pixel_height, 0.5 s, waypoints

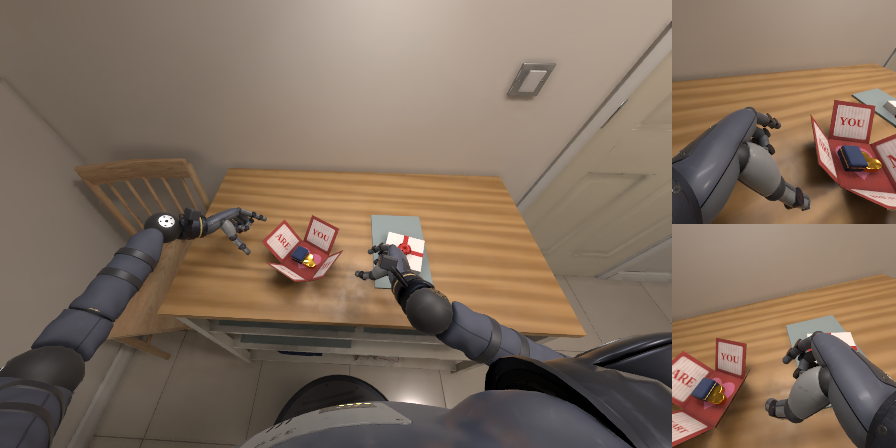R 75 535 303, -62 71 34, 49 1 87, 37, tips 15 11 124, 15 82 125, 6 44 75, -10 40 66, -22 39 59. L -235 580 421, 69 71 -13, -22 3 -98, 71, tips 15 12 123, 15 -106 124, 6 -44 74, -10 -40 66, -21 -39 60. Base. Head -12 52. Camera 636, 0 78 62, 100 0 0

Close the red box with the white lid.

R398239103508477516499t500500500i500500500m500500500r500500500l501500500 L254252049498447482501t500500500i500500500m500500500r500500500l500500500 B500500500
